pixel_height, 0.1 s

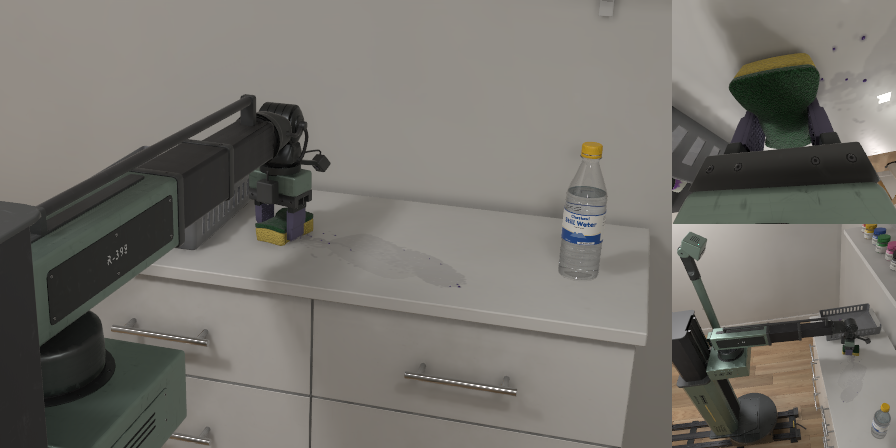R -80 628 1678, 1 100 0, 85 -1 -53, 50. Base. Camera 646, 1 35 94, 100 -2 0

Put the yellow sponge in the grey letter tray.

R279223023500500500498 B500500500
